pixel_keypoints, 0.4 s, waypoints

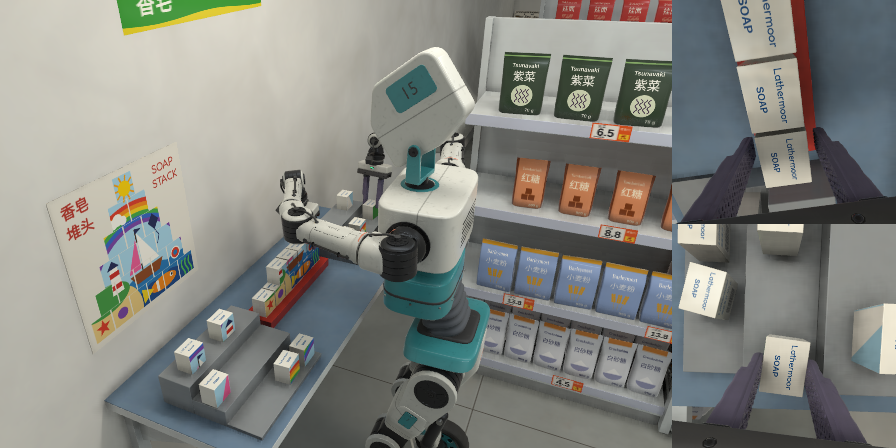R 143 -83 2146, -7 94 34, -86 -23 46, 46. L -108 65 1848, 10 79 60, -90 -18 39, 66. Base. Camera 1059, -2 -88 -48

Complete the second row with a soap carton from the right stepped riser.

R535414484537459486526455483 L461470483455510484477516484 B500500500
